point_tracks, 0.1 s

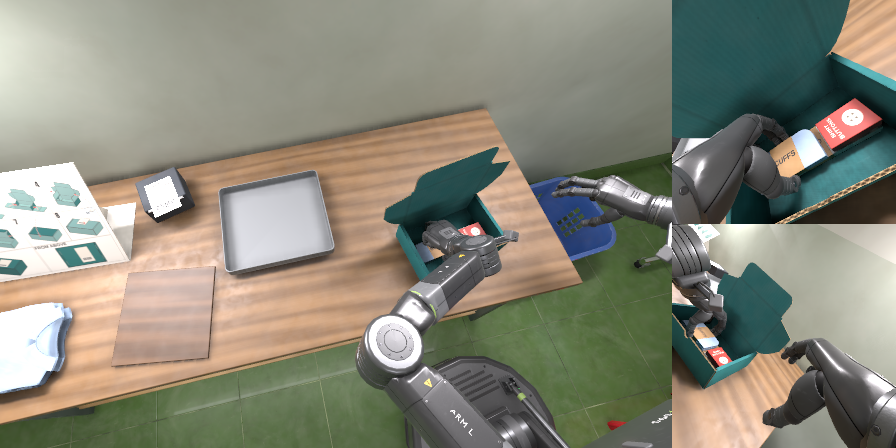R 549 -39 800, -28 15 95, -68 -73 -8, 83, tips 15 -2 124, 24 96 126, 6 96 125, -10 40 66, -21 39 59. L 279 59 936, 2 43 90, 38 83 -41, 55, tips 15 -12 124, 24 -82 125, 6 -82 126, -10 -43 56, -22 -42 51. Base. Camera 910, -3 -43 -90
0: (628.5, 194.3, 0.686)
1: (586.0, 222.5, 0.804)
2: (558.3, 189.9, 0.796)
3: (0.015, -0.002, 0.124)
4: (0.024, 0.096, 0.126)
5: (0.006, 0.096, 0.125)
6: (-0.010, 0.040, 0.066)
7: (-0.021, 0.039, 0.059)
10: (450.0, 225.8, 0.828)
11: (444.9, 256.7, 0.921)
12: (430.9, 233.0, 0.952)
13: (0.015, -0.012, 0.124)
14: (0.024, -0.082, 0.125)
15: (0.006, -0.082, 0.126)
16: (-0.010, -0.043, 0.056)
17: (-0.022, -0.042, 0.051)
base: (0.000, 0.000, 0.000)

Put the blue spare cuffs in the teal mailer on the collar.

0: (628.4, 194.2, 0.686)
1: (585.9, 222.4, 0.804)
2: (558.2, 189.8, 0.796)
10: (449.9, 225.7, 0.828)
11: (445.9, 258.6, 0.918)
12: (429.8, 231.2, 0.954)
13: (0.015, -0.006, 0.124)
14: (0.024, -0.087, 0.125)
15: (0.006, -0.087, 0.126)
16: (-0.010, -0.043, 0.060)
17: (-0.022, -0.040, 0.053)
